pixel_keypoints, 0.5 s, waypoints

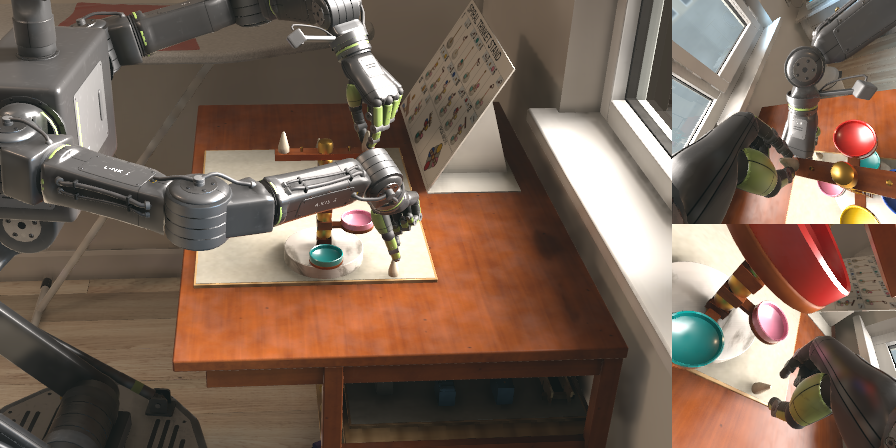R 102 39 1760, 24 84 48, 8 -51 86, 16, tips 15 25 124, 15 69 125, 6 43 74, -10 40 66, -21 39 59. L 53 -143 1723, -2 88 48, -65 -38 66, 1, tips 12 -36 124, 19 -58 125, 6 -45 62, -10 -43 56, -22 -42 51. Base. Camera 982, 2 -86 -50

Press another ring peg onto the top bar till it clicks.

R542452505557551503557532506t499500500i500500500m500500500r500500500l500500500 L534269500527368499534373501t502498499i499502499m500500500r500500500l500500500 B500500500
